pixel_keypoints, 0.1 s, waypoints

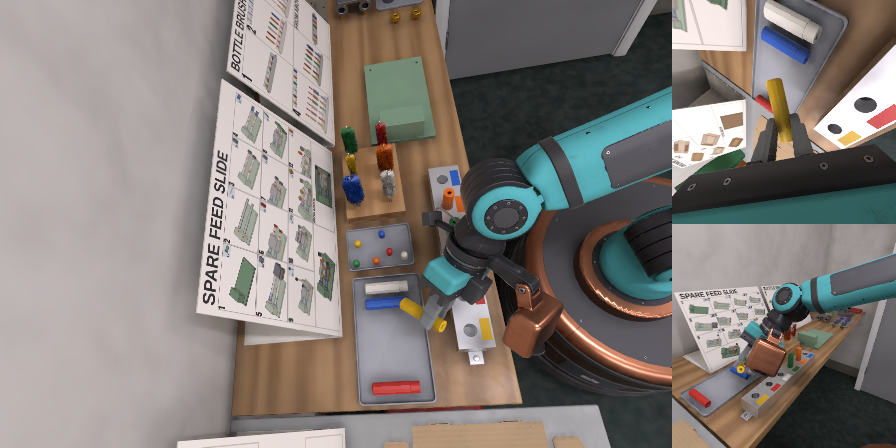R 153 147 613, -23 80 56, 75 -22 62, 19. Camera 731, -18 -43 -89

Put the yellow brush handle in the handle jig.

R641538514603637492612636467
